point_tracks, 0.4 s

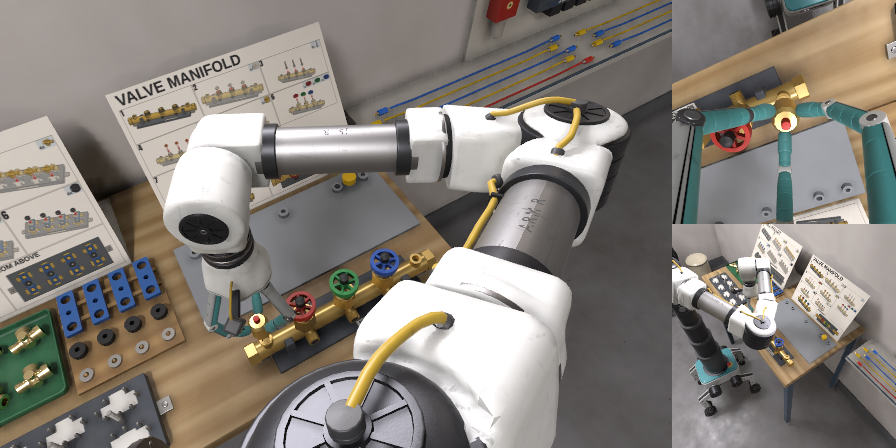R -116 147 696, 3 59 81, -92 -30 25, 25, tips 0 -17 199, 16 11 199, -17 11 199. Base. Camera 769, -3 -59 -81
0: (242.1, 282.6, 0.599)
1: (271.0, 326.4, 0.691)
2: (244.6, 315.9, 0.702)
3: (0.000, -0.017, 0.199)
4: (0.016, 0.011, 0.199)
5: (-0.017, 0.011, 0.199)
base: (0.000, 0.000, 0.000)

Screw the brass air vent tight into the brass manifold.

0: (247.6, 288.1, 0.608)
1: (269.1, 328.2, 0.702)
2: (251.4, 320.9, 0.709)
3: (0.000, -0.003, 0.194)
4: (-0.006, 0.001, 0.191)
5: (0.006, -0.001, 0.190)
